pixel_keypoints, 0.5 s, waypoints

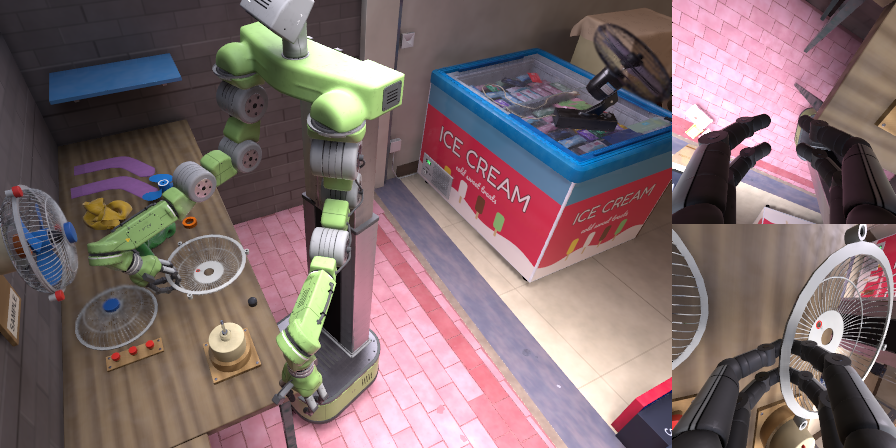R -508 180 1400, 43 41 81, 67 -74 2, 0, tips 19 -3 144, 18 7 146, -18 5 145, -18 -6 145. L -79 432 1114, 0 73 68, -78 -43 46, 30, tips 18 23 147, 18 -23 147, -18 -23 146, -18 23 147. Base. Camera 1196, 0 -74 -68

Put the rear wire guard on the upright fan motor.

R307542460337577447341573442t500536468i500446441m500449443r500552442 L465721500459746502476768499t500500500i500500500m500500500r500500500 B500500500
